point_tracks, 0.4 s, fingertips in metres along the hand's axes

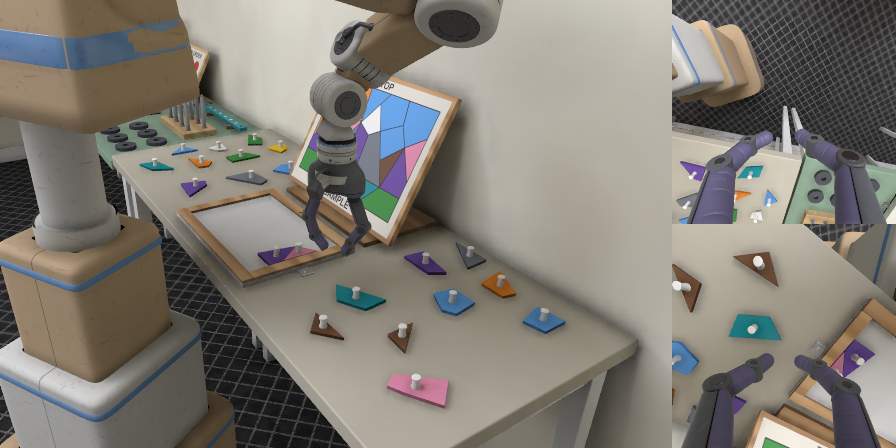R -2 33 929, -2 89 45, -90 -21 38, 23, tips 0 -20 146, 0 20 146. L -656 -258 1268, -2 89 45, -74 -32 59, 25, tips 0 21 146, 0 -21 146. Base. Camera 528, 2 -89 -45
0: (335.4, 173.8, 0.875)
1: (346.0, 246.3, 0.921)
2: (322.0, 240.3, 0.938)
3 thumb: (0.000, -0.020, 0.146)
4 index: (0.000, 0.020, 0.146)
10: (23.3, 48.7, 1.214)
11: (30.8, 103.1, 1.281)
12: (39.8, 107.1, 1.255)
13 thumb: (0.000, 0.021, 0.146)
14 index: (0.000, -0.021, 0.146)
base: (0.000, 0.000, 0.000)

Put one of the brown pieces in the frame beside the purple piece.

0: (360.6, 185.0, 0.832)
1: (371.4, 258.7, 0.883)
2: (343.4, 256.0, 0.889)
3 thumb: (0.000, -0.019, 0.146)
4 index: (0.000, 0.020, 0.147)
10: (23.4, 48.7, 1.214)
11: (30.9, 103.0, 1.281)
12: (39.9, 107.1, 1.255)
14 index: (0.000, -0.021, 0.147)
